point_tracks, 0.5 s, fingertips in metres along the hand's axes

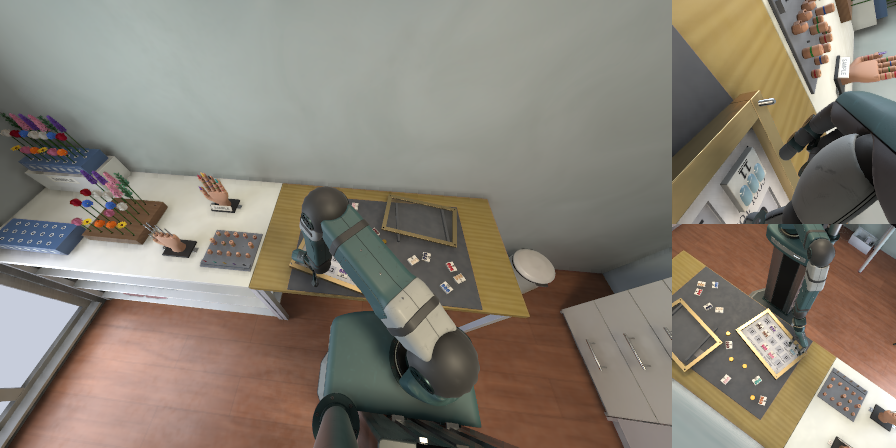R -135 147 1002, 15 14 98, -94 -28 19, 36, tips 15 12 124, 15 82 126, 6 43 74. Base. Camera 967, 0 -56 -83
0: (296.3, 256.2, 0.885)
1: (310.7, 257.8, 0.997)
2: (299.2, 254.0, 1.007)
3 thumb: (0.015, 0.012, 0.124)
4 index: (0.015, 0.082, 0.126)
5 middle: (0.006, 0.043, 0.074)
base: (0.000, 0.000, 0.000)

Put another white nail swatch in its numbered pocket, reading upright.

0: (321.3, 243.0, 0.911)
1: (334.8, 247.9, 1.017)
2: (324.4, 242.1, 1.034)
3 thumb: (0.015, 0.011, 0.124)
4 index: (0.015, 0.083, 0.126)
